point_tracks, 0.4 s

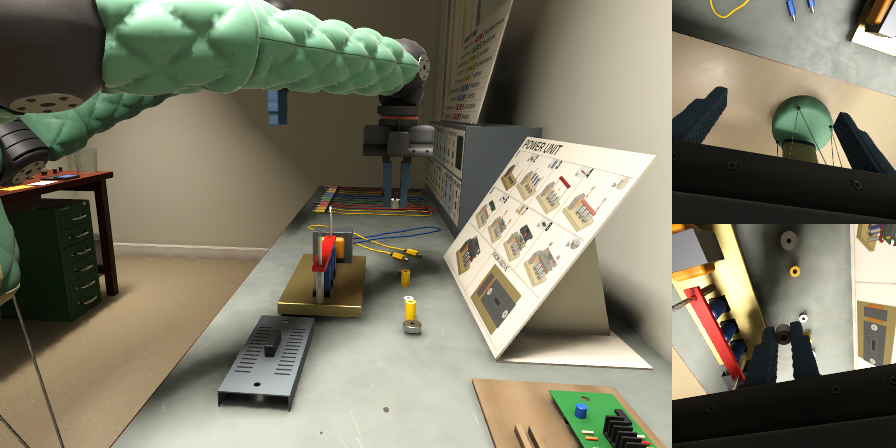R 100 -42 750, -1 97 24, 100 3 -9, 15. L -129 -234 1000, -1 97 25, -4 25 -97, 110. Camera 1107, 1 -97 -24
0: (397.2, 125.2, 0.720)
1: (383.8, 197.9, 0.751)
2: (404.6, 198.4, 0.748)
10: (276.5, 62.3, 0.970)
11: (272.6, 119.6, 0.937)
12: (282.2, 118.3, 1.062)

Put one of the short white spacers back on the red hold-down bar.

0: (347.2, 111.6, 0.754)
1: (340.3, 181.8, 0.784)
2: (351.6, 182.1, 0.782)
10: (276.2, 62.2, 0.969)
11: (272.3, 119.6, 0.937)
12: (281.9, 118.2, 1.062)
